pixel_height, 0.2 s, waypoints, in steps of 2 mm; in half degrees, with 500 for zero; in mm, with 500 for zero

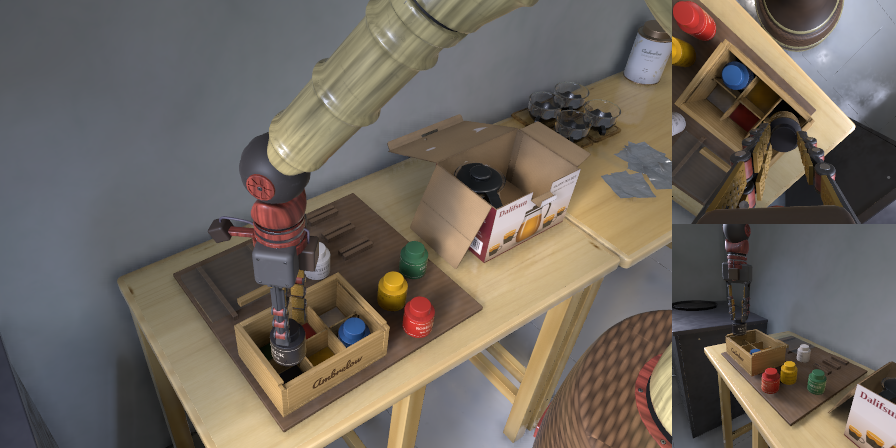R -63 716 577, 1 100 0, -17 0 -99, 34. Camera 1640, 1 67 74, 100 -1 0

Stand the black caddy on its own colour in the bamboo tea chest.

R287332449500500501495
